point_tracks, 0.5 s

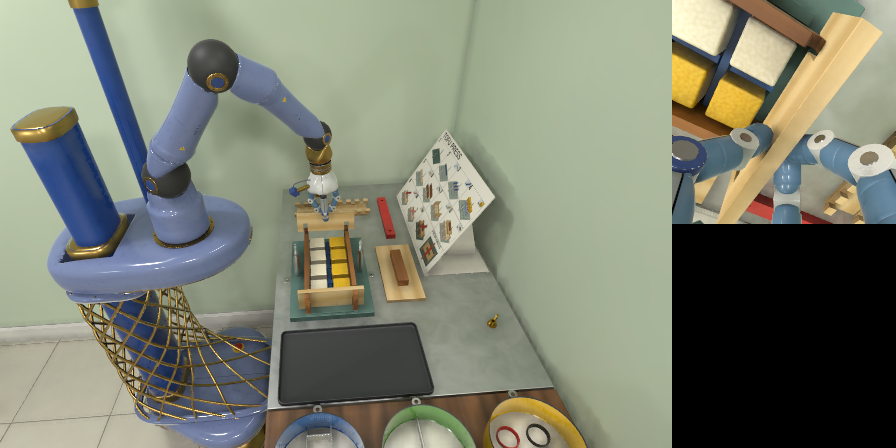R -32 -31 1167, 6 78 62, -7 -61 79, 7, tips 0 -17 146, 5 6 143, -7 7 143. Base. Camera 817, -2 -80 -60
0: (320.8, 178.0, 1.093)
1: (324.5, 215.3, 1.156)
2: (324.0, 210.0, 1.177)
3: (0.000, -0.017, 0.146)
4: (0.005, 0.006, 0.143)
5: (-0.007, 0.007, 0.143)
base: (0.000, 0.000, 0.000)

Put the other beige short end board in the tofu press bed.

0: (321.1, 190.3, 1.115)
1: (324.9, 225.2, 1.183)
2: (324.6, 221.0, 1.198)
3: (0.000, -0.003, 0.140)
4: (-0.004, -0.001, 0.137)
5: (0.001, 0.000, 0.138)
